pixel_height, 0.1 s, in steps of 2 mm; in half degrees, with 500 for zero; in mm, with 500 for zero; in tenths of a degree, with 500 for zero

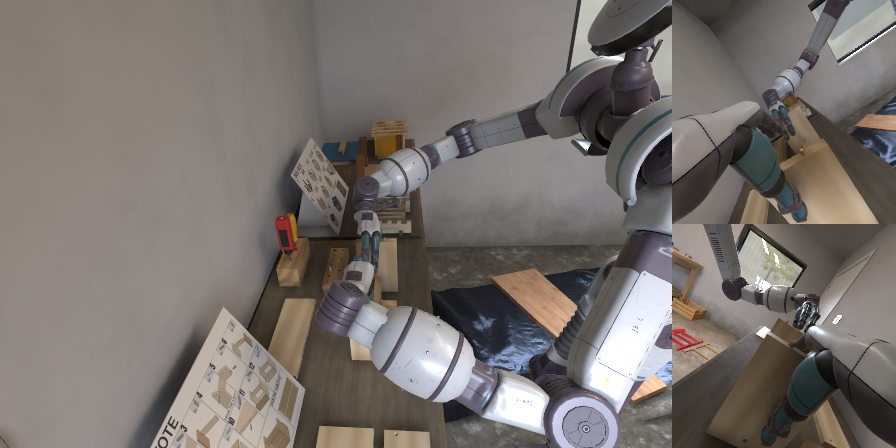R 39 752 1063, -4 88 -47, -10 -47 -87, 119, tips 22 -14 152, 30 128 154, 6 130 155. L 7 690 845, 6 88 46, -12 47 -88, 119, tips 21 14 152, 30 -130 154, 6 -131 155. Base. Camera 1704, -5 49 87, 100 9 0

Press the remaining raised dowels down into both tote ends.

R372266473t500500500i500502500m500500500 L364296507500500500499t500500500i499500500m500501499
